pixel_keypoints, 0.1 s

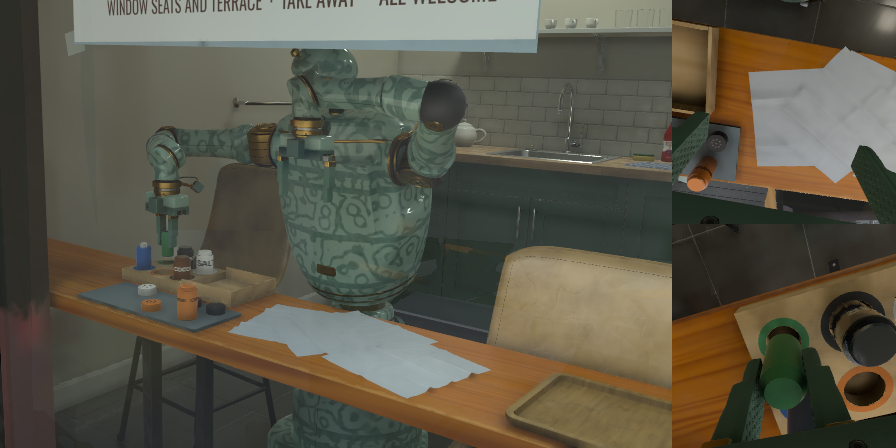R -420 43 1788, -4 98 19, 79 15 -60, 29. L -64 -64 1491, -4 98 19, 79 14 -60, 110. Base. Camera 474, 4 -98 -19

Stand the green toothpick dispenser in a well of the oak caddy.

R331456500329527496334529505 L470366500 B500500500
